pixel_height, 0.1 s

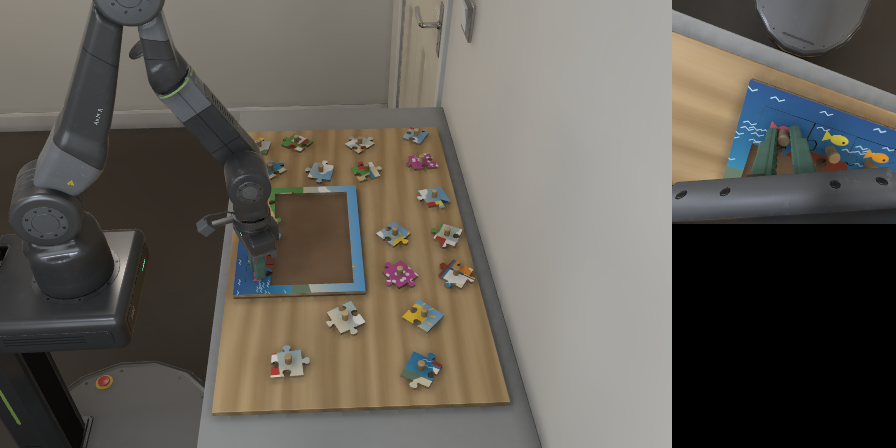R -160 936 897, -1 100 0, -45 0 89, 13. Base. Camera 975, 0 67 74, 100 1 0

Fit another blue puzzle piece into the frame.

R257269038500500500514 B500500500
